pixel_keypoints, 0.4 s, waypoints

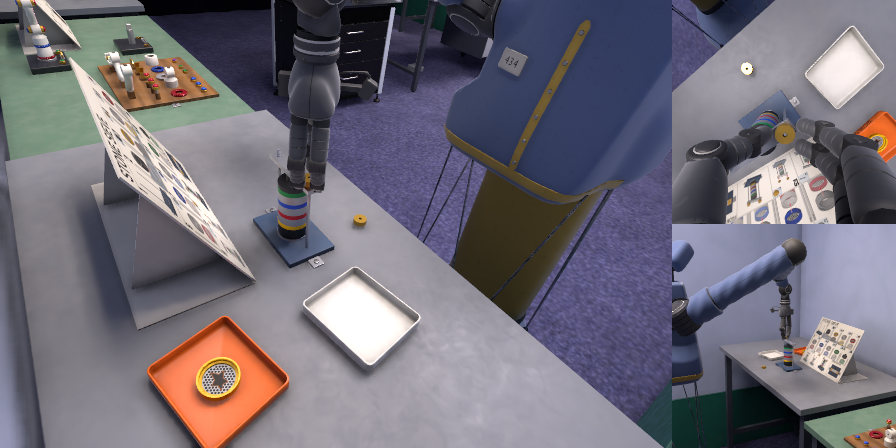R -40 -86 627, -8 75 65, -8 65 -76, 29, tips 0 -27 176, 15 25 178, -15 25 178. Base. Camera 1347, 8 -76 -65

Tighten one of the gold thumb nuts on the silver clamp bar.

R475311500463408493483431505t500501500i500500500m500500500 B500500500
